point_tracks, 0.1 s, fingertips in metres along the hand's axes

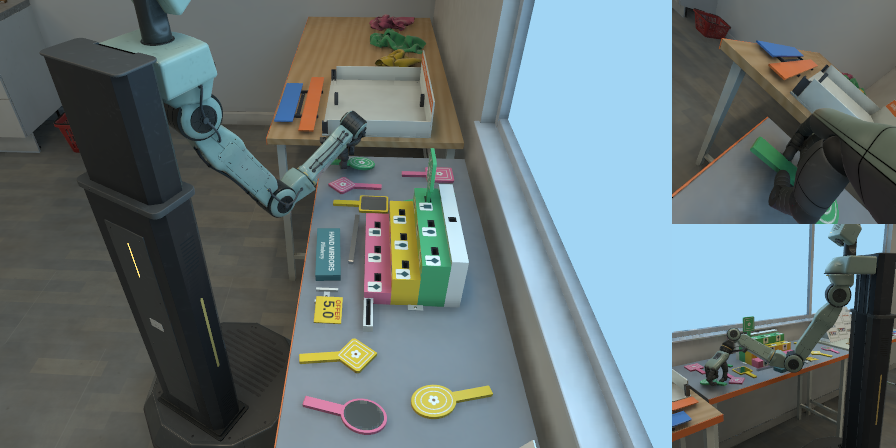R 22 -220 1833, 0 75 66, -11 -65 75, 7, tips 22 37 128, 24 73 130, 8 53 80, -13 49 72. Base. Camera 994, -1 -78 -63
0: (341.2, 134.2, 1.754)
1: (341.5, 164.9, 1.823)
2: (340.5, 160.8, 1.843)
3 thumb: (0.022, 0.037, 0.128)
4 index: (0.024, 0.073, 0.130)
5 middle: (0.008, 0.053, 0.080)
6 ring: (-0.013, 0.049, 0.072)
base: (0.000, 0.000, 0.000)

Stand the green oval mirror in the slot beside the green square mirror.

0: (341.2, 131.4, 1.748)
1: (341.3, 161.8, 1.819)
2: (340.6, 158.7, 1.834)
3 thumb: (0.023, 0.046, 0.124)
4 index: (0.026, 0.062, 0.125)
5 middle: (0.008, 0.053, 0.077)
6 ring: (-0.013, 0.050, 0.069)
